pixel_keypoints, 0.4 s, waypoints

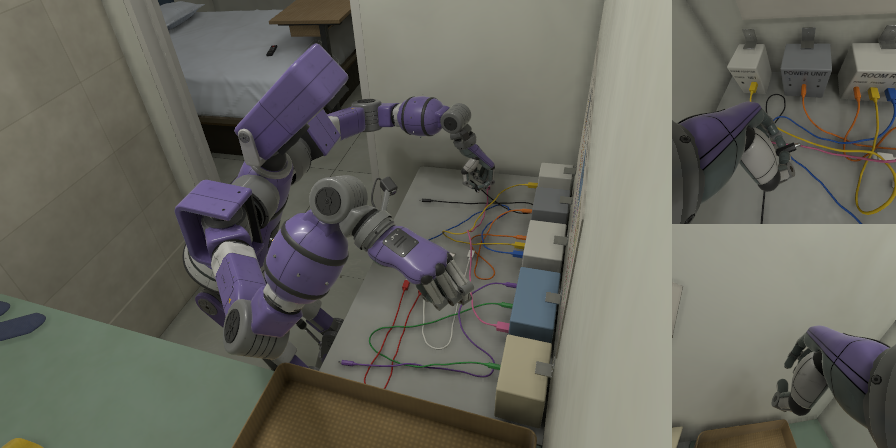R 167 112 737, 53 78 33, 48 6 -88, 10, tips 17 29 107, 18 65 108, 7 43 74, -10 41 66. L 411 -99 1524, -17 94 28, -97 -12 -20, 1, tips 19 -34 106, 19 -57 108, 6 -45 65, -10 -43 57. Base. Camera 1015, -15 -77 -62

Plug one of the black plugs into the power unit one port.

R575518500607611503623618497t500499500i500501500m500500500r500500499 L653390503646451495648451496t501497499i501503499m500500500r500500500
